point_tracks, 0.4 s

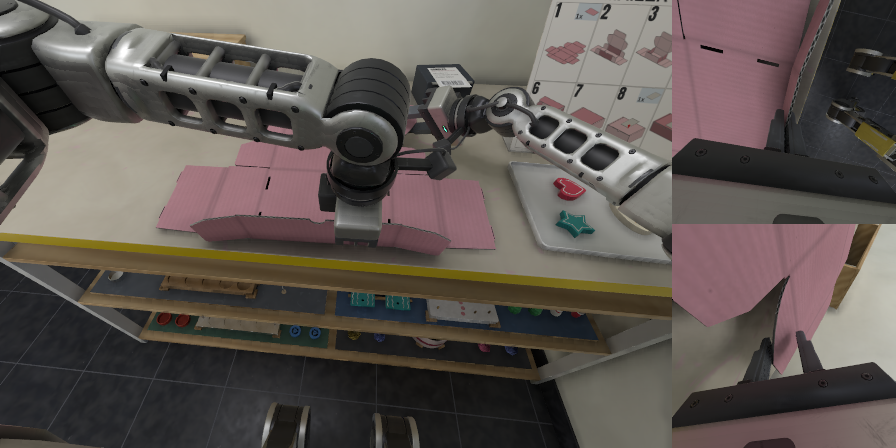R 145 -220 590, -64 -21 74, -63 -41 -66, 34. L 28 10 400, 2 46 89, -8 89 -45, 3. Base. Head 5 50. Camera 363, 0 -64 -77
0: (456.2, 116.4, 0.501)
1: (408.1, 128.6, 0.608)
2: (396.4, 112.2, 0.572)
10: (359.3, 181.1, 0.293)
11: (353.9, 236.8, 0.395)
12: (354.7, 222.8, 0.405)
base: (0.000, 0.000, 0.000)
head: (0.088, 0.872)

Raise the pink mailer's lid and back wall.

0: (455.7, 116.4, 0.501)
1: (406.9, 127.5, 0.605)
2: (396.9, 113.5, 0.575)
10: (359.5, 181.0, 0.293)
11: (354.1, 236.9, 0.395)
12: (355.1, 222.6, 0.405)
head: (0.090, 0.870)
